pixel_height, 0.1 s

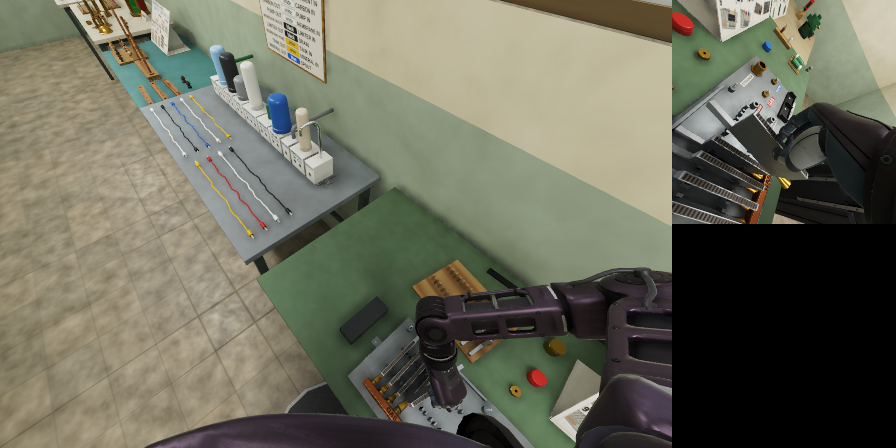R 206 642 49, -16 99 -7, 54 3 -84, 4, tips 14 33 102, 19 51 104, 3 50 104, -9 34 55, -18 32 50. Base. Camera 795, 0 80 59, 100 0 0

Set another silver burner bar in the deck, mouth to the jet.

R439390142495480497496t501510496i500494498m501496498r500500500l501500500 B500500500
